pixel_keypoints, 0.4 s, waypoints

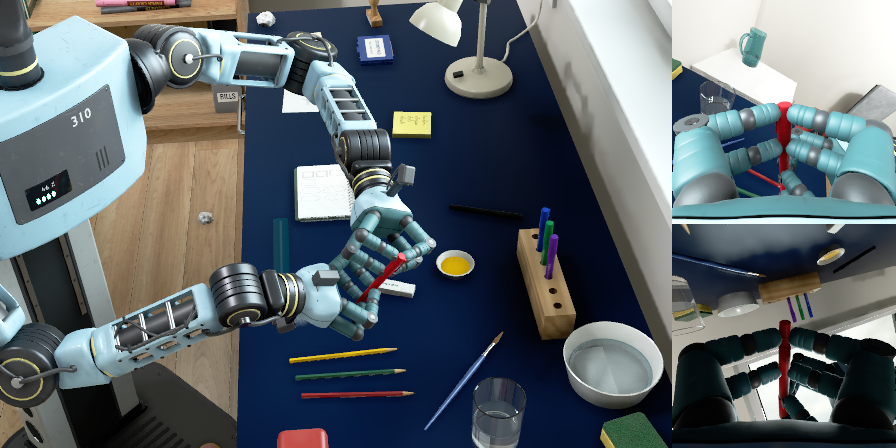R 57 102 1386, 84 4 53, -29 -81 51, 3, tips 19 -9 107, 19 11 108, -19 10 107, -19 -10 108. L 81 68 1319, 18 80 -57, -88 -13 -46, 4, tips 19 10 106, 19 -10 108, -19 -9 107, -19 10 107. Camera 1150, -4 -75 -66

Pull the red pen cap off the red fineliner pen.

R463614508536621508532605507t500512489i500480481m500480480r500520481 L549452486562555486574557485t500489491i500520477m500518484r500481483
